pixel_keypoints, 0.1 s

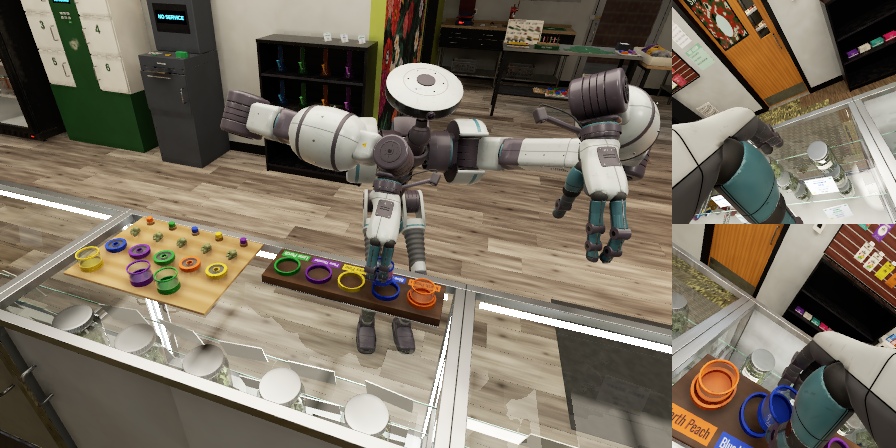R 107 98 920, -2 84 55, -32 51 -80, 46, tips 21 22 153, 30 88 154, 6 87 155. L 459 12 762, -2 84 54, -1 -54 84, 119, tips 21 14 152, 30 -130 154, 6 -130 154. Base. Camera 678, 2 -84 -54

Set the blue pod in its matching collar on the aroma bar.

R554505501552560495546579508t502520496i499487497m501492498 L762422500 B500500500
